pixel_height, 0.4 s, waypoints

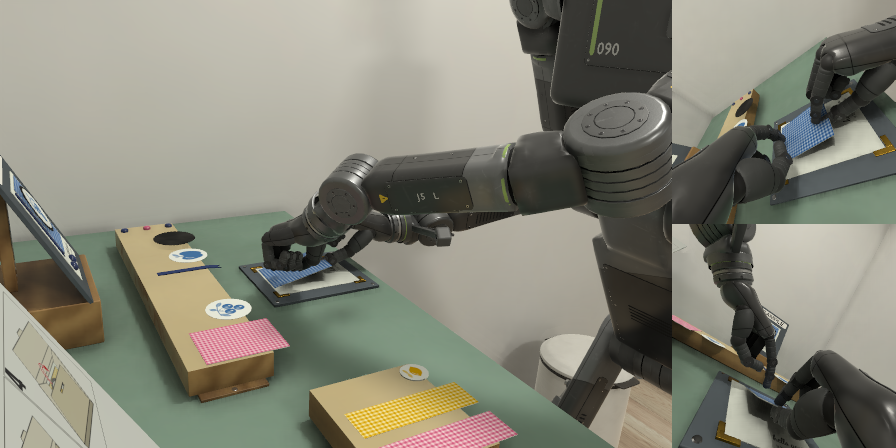R -16 372 923, -70 63 -35, -61 -78 -17, 0, tips 16 39 124, 17 52 125, 6 45 64, -10 43 57, -22 41 52. L -45 379 829, -8 99 9, 67 12 -73, 0, tips 33 -78 95, 29 -110 121, 5 -41 64, -10 -38 59, -22 -38 55. Base. Camera 402, 1 32 95, 100 -4 0

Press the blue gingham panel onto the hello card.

R317257030500500500500t502506498i501494498r500500500l500500500 L296293005500500500500t500500500i500500500m500500500r500500500l500500500 B500500500
